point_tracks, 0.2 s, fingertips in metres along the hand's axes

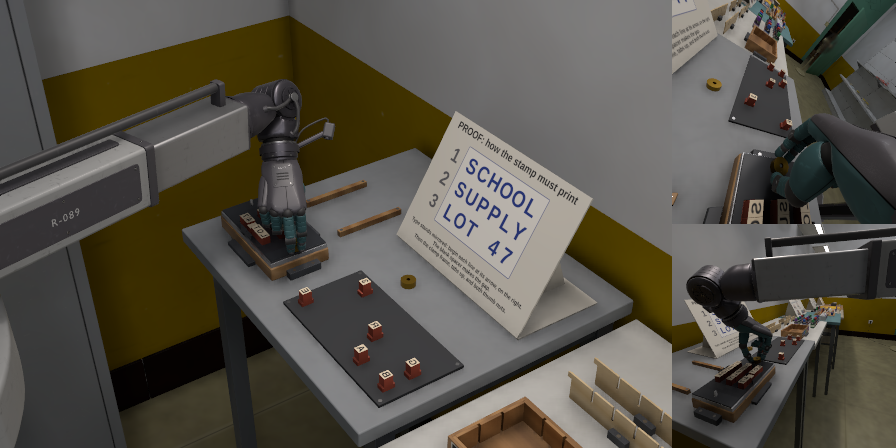R -68 26 1587, 4 82 57, 9 56 -82, 20, tips 13 30 121, 23 64 122, 6 66 123, -8 28 64, -17 31 56. Base. Camera 963, -4 -83 -56
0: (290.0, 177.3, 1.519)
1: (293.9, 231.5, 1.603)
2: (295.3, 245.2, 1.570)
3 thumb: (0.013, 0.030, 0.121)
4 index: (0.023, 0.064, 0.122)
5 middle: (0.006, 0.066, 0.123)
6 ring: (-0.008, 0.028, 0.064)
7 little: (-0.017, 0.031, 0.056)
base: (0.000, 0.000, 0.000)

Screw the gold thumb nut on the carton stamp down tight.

0: (290.5, 177.2, 1.520)
1: (294.0, 231.3, 1.605)
2: (295.4, 245.6, 1.570)
3 thumb: (0.014, 0.029, 0.121)
4 index: (0.023, 0.065, 0.122)
5 middle: (0.006, 0.067, 0.122)
6 ring: (-0.008, 0.029, 0.064)
7 little: (-0.016, 0.031, 0.058)
